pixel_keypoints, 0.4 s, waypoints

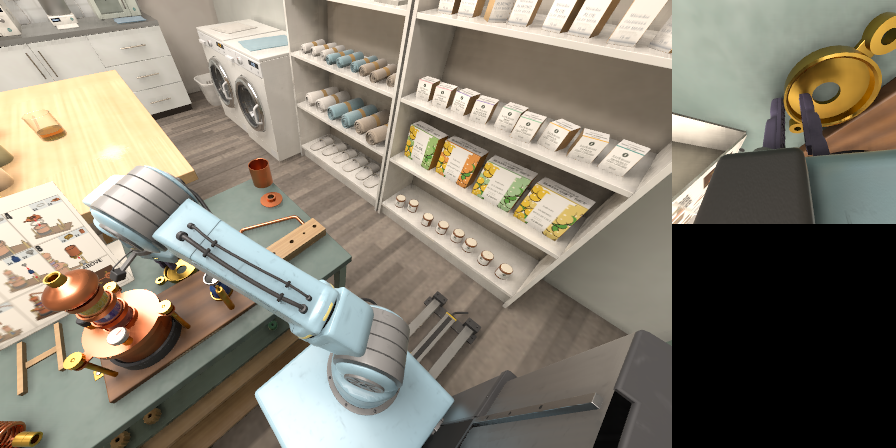R -491 116 729, 0 66 75, 99 13 -11, 16. Base. Camera 643, 0 -66 -75

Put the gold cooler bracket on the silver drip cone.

R306521501327558500333560503
